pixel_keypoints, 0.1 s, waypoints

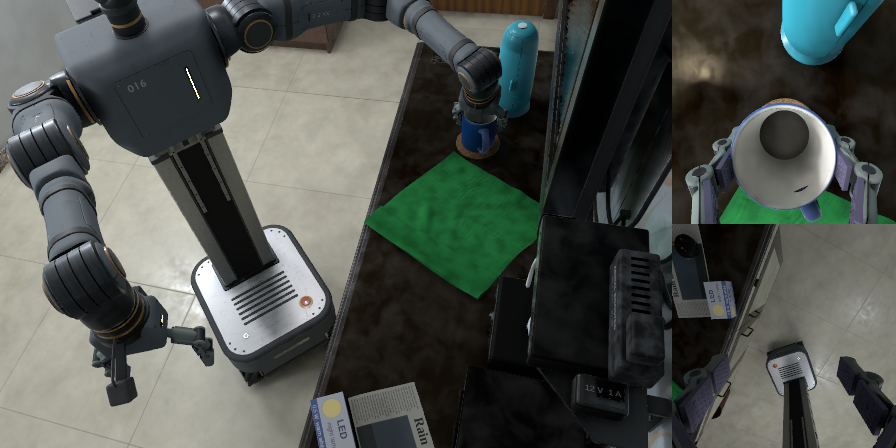R -229 196 775, 15 60 78, -98 20 3, 106. L 326 -231 1283, 24 26 94, 93 22 -30, 76. Camera 1029, -13 -56 -82

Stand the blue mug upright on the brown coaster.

R295653499377698500289726499 L642313505660354506623346503
